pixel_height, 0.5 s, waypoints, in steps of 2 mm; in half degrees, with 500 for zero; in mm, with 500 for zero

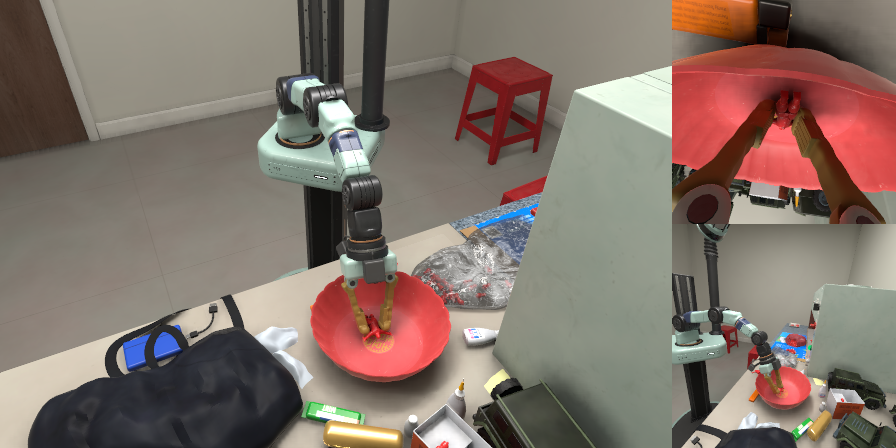R 61 655 549, 10 89 -44, 98 0 22, 19. Camera 1428, 0 62 78, 100 0 0

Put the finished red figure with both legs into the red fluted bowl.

R373322387499495500516
